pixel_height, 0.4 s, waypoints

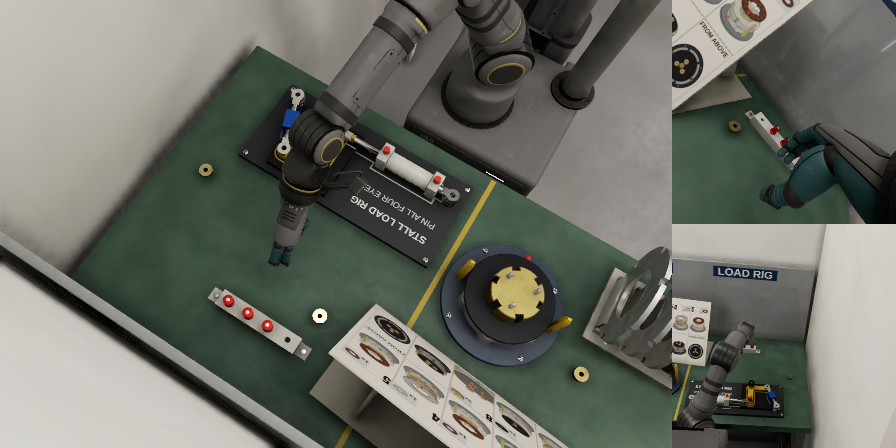R -31 959 302, 0 100 -1, -45 -1 -89, 40, tips 12 13 105, 18 66 106, 4 66 105. Base. Camera 1066, 4 94 33, 100 -4 0

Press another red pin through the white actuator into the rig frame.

R269305093501517499499t500500500i500500500m500500500 B500500500
